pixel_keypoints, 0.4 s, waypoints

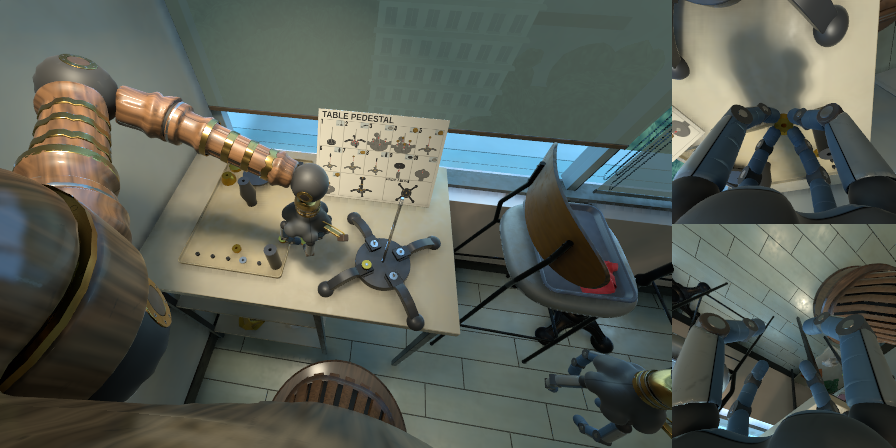R 559 394 659, 0 55 84, -95 -26 17, 80, tips 0 -50 179, 50 0 179, 0 50 179, -50 0 179. L -92 46 851, -13 47 87, 22 87 -44, 22, tips 0 21 178, 21 0 179, 0 -21 179, -20 0 178. Base. Camera 1701, 0 -55 -84

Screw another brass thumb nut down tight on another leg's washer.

R783749500762764501718742499t500500500i500500500m500500500r500500500 L514534396507565415507551410t500492496i488500494m500512494r510500495 B500500500
